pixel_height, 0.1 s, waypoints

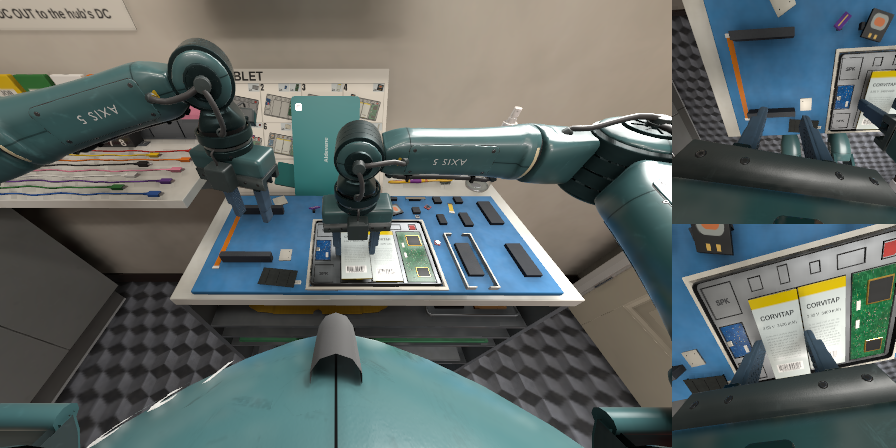R 38 352 277, 4 100 2, 100 -4 0, 55. L -149 273 297, 0 100 0, 96 0 -28, 45. Base. Head 0 46. Camera 389, 0 72 70, 100 0 0

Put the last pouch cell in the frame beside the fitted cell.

R354249030500500500492 L252210117 B500500500 E502498
